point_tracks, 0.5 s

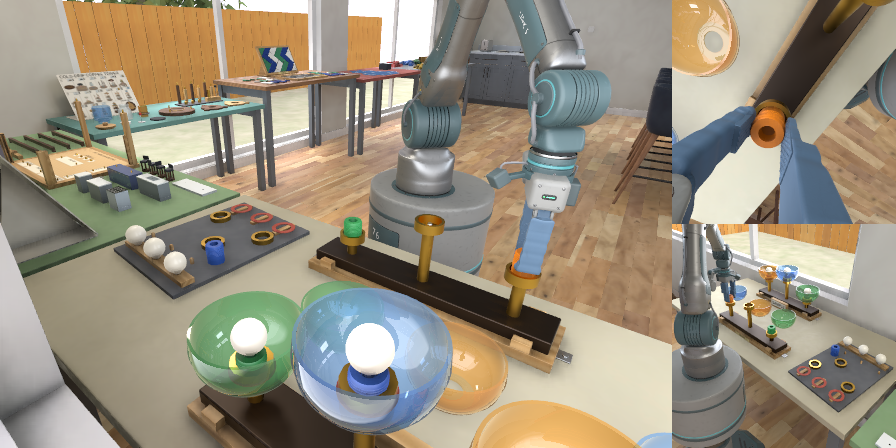R 312 50 656, -2 90 44, 34 -41 85, 36. Base. Camera 484, 1 -90 -44
0: (542.9, 185.2, 0.603)
1: (525.8, 262.0, 0.632)
2: (523.6, 245.8, 0.680)
base: (0.000, 0.000, 0.000)

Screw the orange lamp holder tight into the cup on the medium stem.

0: (554.7, 188.1, 0.591)
1: (522.3, 258.9, 0.639)
2: (549.0, 256.8, 0.647)
